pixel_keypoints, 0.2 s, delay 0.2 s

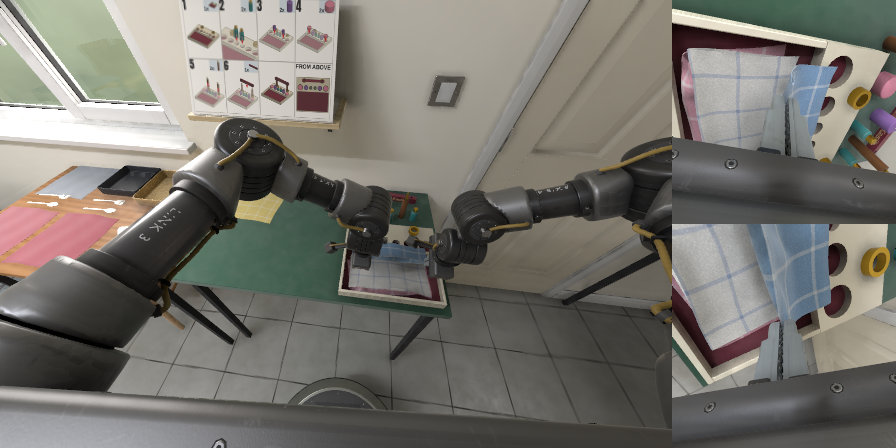R 277 114 670, 6 32 94, 15 -94 31, 2. L 77 94 688, 6 32 95, 14 -94 31, 2. Base. Head 3 49. Camera 1447, 0 -66 -75

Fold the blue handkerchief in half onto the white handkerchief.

R606565491590575496590568492 L525551492523556493523562498 B500500500
